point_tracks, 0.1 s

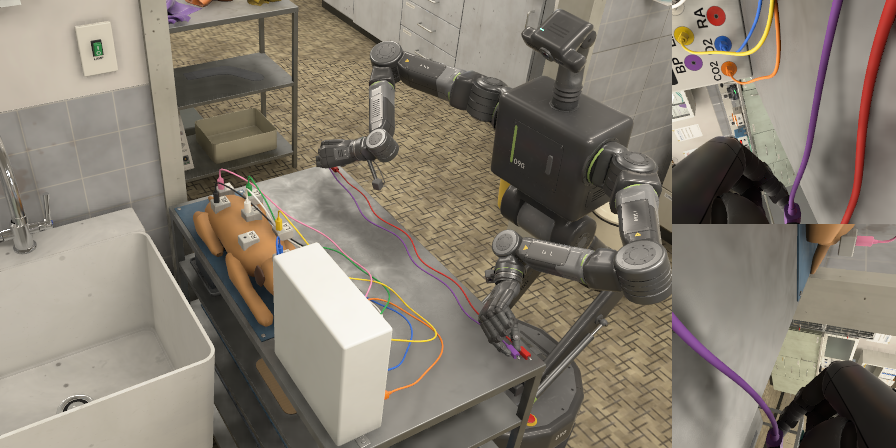R -32 -178 2054, -30 -1 95, -94 17 -30, 0, tips 15 35 124, 17 57 125, 7 44 65, -10 41 57, -21 41 52. L 371 262 1515, 38 89 -26, 88 -27 38, 0, tips 14 -36 124, 16 -58 125, 6 -44 65, -10 -41 58, -21 -41 53. Base. Camera 1141, 4 -80 -60
0: (336.5, 157.8, 1.940)
1: (327.1, 160.4, 2.057)
2: (320.4, 161.3, 2.051)
3: (0.015, 0.035, 0.124)
4: (0.017, 0.057, 0.125)
5: (0.007, 0.044, 0.065)
6: (-0.010, 0.041, 0.057)
7: (-0.021, 0.041, 0.052)
10: (485.3, 295.3, 1.546)
11: (514.0, 345.4, 1.519)
12: (506.5, 348.6, 1.511)
13: (0.014, -0.036, 0.124)
14: (0.016, -0.058, 0.125)
15: (0.006, -0.044, 0.065)
16: (-0.010, -0.041, 0.058)
17: (-0.021, -0.041, 0.053)
base: (0.000, 0.000, 0.000)

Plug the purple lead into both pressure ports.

0: (335.8, 151.9, 1.896)
1: (328.0, 159.0, 2.014)
2: (321.1, 159.1, 2.009)
3: (0.019, 0.066, 0.109)
4: (0.022, 0.028, 0.109)
5: (0.007, 0.045, 0.063)
6: (-0.011, 0.042, 0.056)
7: (-0.021, 0.041, 0.051)
10: (486.1, 286.8, 1.536)
11: (512.4, 338.3, 1.501)
12: (503.9, 341.1, 1.495)
13: (0.020, -0.067, 0.109)
14: (0.022, -0.029, 0.109)
15: (0.006, -0.044, 0.064)
16: (-0.010, -0.042, 0.057)
17: (-0.021, -0.041, 0.052)
